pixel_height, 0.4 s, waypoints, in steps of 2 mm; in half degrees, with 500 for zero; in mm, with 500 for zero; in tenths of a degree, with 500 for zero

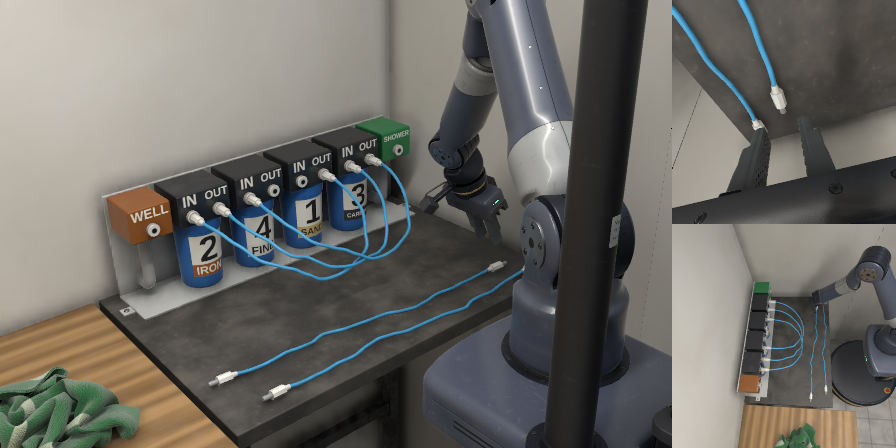R 260 672 1337, 34 91 24, -59 1 81, 29. Base. Camera 1557, -2 43 90, 100 4 0

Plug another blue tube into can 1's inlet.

R492261411500505501500 B500500500
